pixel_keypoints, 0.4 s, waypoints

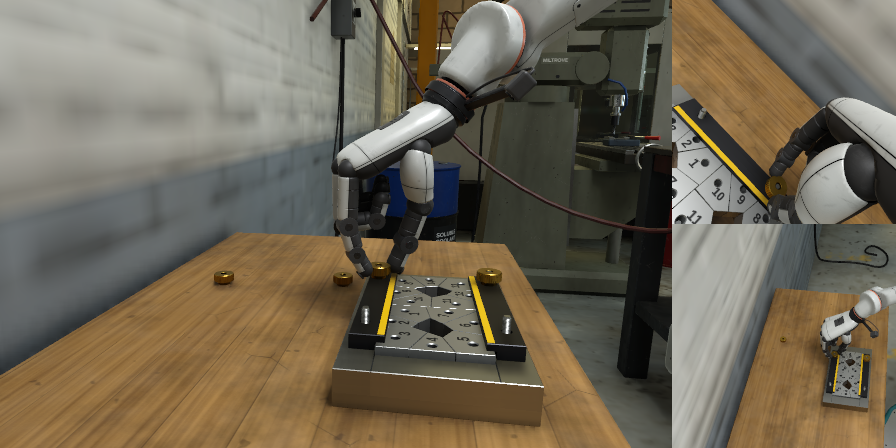R 50 43 629, -3 98 20, -100 -1 -9, 8, tips 15 44 177, 31 84 179, 9 63 98, -14 59 88, -30 58 80. Base. Camera 243, 1 -98 -20

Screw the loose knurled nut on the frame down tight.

R545402499548550499532550500t511501499i491502499m500500500r500500499l500500500
